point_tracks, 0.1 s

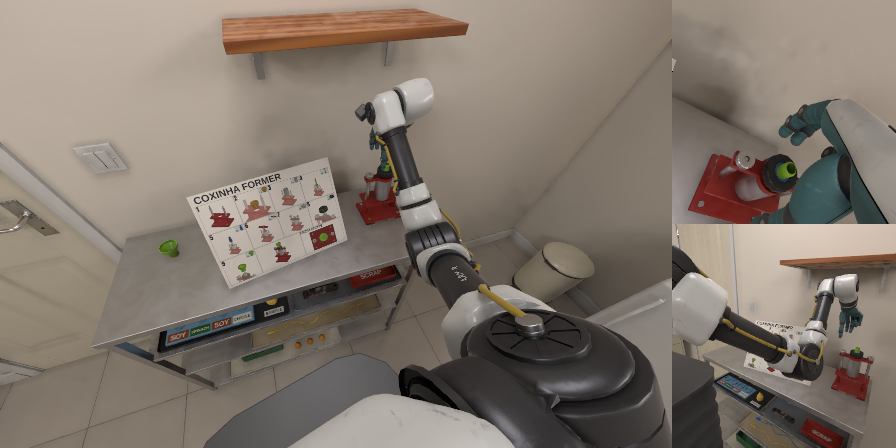R 128 -208 718, 0 65 76, -16 -75 64, 79, tips 15 0 125, 24 94 125, 6 94 125, -10 40 66, -22 39 59. Base. Head -27 48. Camera 698, 0 -67 -75
0: (384.1, 113.0, 0.627)
1: (382.7, 162.9, 0.687)
2: (373.5, 144.1, 0.750)
3: (0.015, 0.000, 0.125)
4: (0.024, 0.094, 0.125)
5: (0.006, 0.094, 0.125)
6: (-0.010, 0.040, 0.066)
7: (-0.022, 0.039, 0.059)
base: (0.000, 0.000, 0.000)
head: (-0.471, 0.838)

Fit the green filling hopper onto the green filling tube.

0: (380.2, 111.4, 0.608)
1: (378.6, 163.1, 0.666)
2: (370.6, 144.0, 0.730)
5: (0.007, 0.094, 0.125)
7: (-0.021, 0.039, 0.060)
